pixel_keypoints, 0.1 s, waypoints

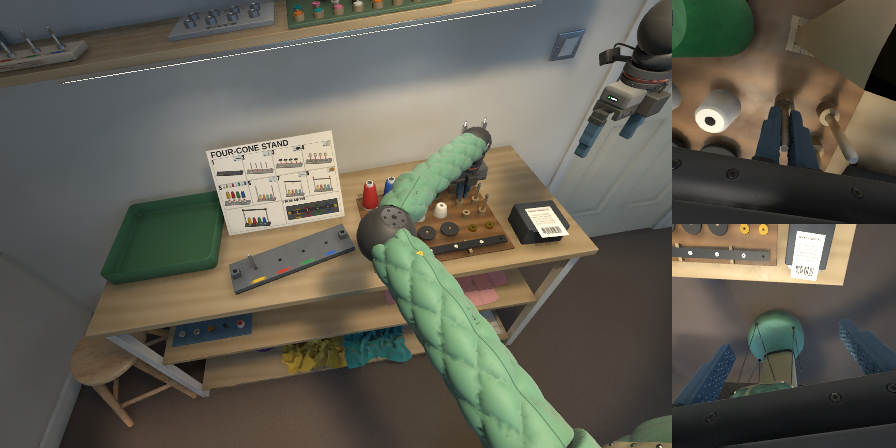R 541 -167 647, 11 66 75, 91 -36 19, 110. L 425 -101 1091, 10 65 75, 99 -16 0, 9. Base. Camera 855, -11 -66 -75

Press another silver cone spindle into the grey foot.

R802287500742390500790360500 L632403482627446483621447483 B500499500
